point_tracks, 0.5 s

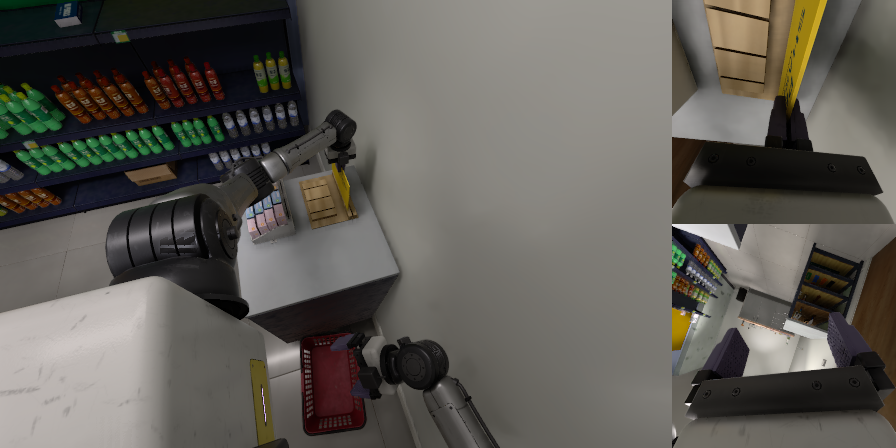R 29 310 576, -74 34 58, 41 91 -1, 94. L 14 -205 934, 0 49 87, 96 -24 13, 2. Base. Head 74 60. Camera 895, 0 -50 -87
0: (396.0, 362.8, 0.506)
1: (337.4, 340.8, 0.577)
2: (359.0, 388.7, 0.575)
10: (339.3, 139.0, 0.830)
11: (341.9, 164.5, 0.936)
12: (336.0, 165.8, 0.933)
base: (0.000, 0.000, 0.000)
head: (1.299, 1.052)

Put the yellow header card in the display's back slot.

0: (395.5, 363.0, 0.506)
1: (336.9, 341.0, 0.577)
2: (358.5, 388.9, 0.575)
10: (301.7, 134.8, 0.767)
11: (308.8, 161.8, 0.875)
12: (302.0, 163.3, 0.872)
